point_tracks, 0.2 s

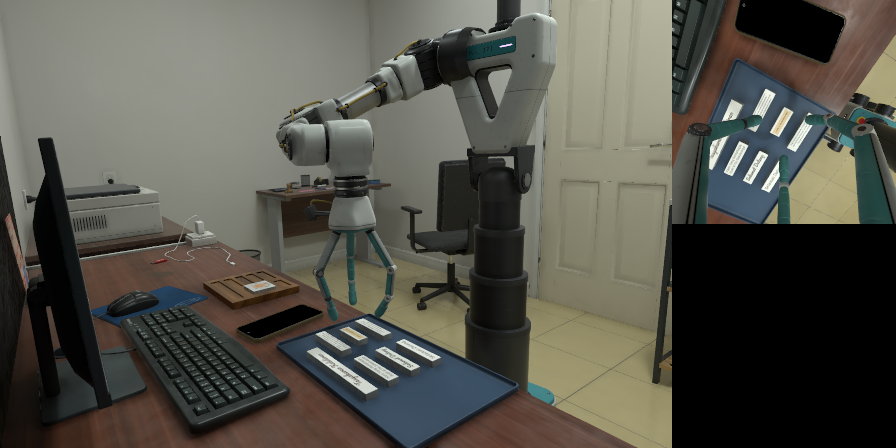R 35 150 772, 5 98 18, 84 -14 53, 75, tips 0 -44 200, 38 22 200, -37 21 199. Base. Camera 355, -5 -98 -18
0: (351.9, 241.6, 0.751)
1: (332.3, 313.3, 0.747)
2: (375.2, 300.7, 0.798)
3: (0.000, -0.044, 0.200)
4: (0.038, 0.022, 0.200)
5: (-0.037, 0.021, 0.199)
base: (0.000, 0.000, 0.000)

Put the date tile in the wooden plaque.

0: (352.0, 245.6, 0.752)
1: (336.0, 316.3, 0.752)
2: (372.3, 305.1, 0.795)
3: (0.000, -0.035, 0.200)
4: (0.030, 0.018, 0.200)
5: (-0.030, 0.017, 0.199)
